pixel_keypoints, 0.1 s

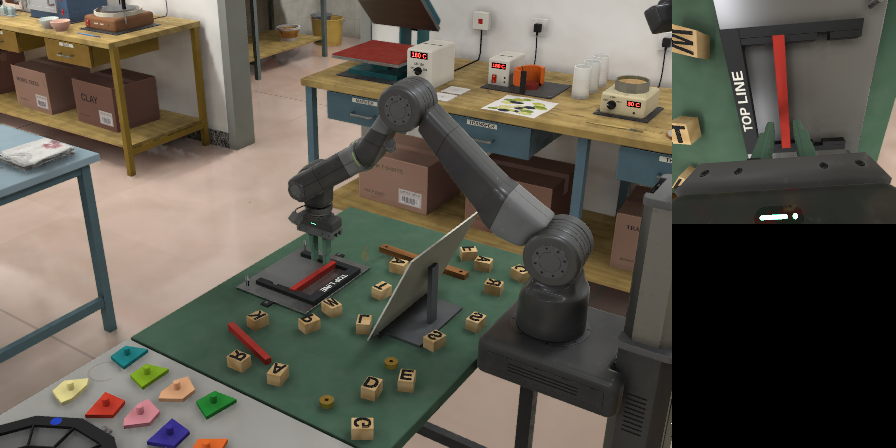R -40 86 2044, 2 90 43, -82 -23 53, 26. Base. Camera 1024, -2 -90 -43

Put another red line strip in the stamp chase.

R474486485485554485467547485 B500500500
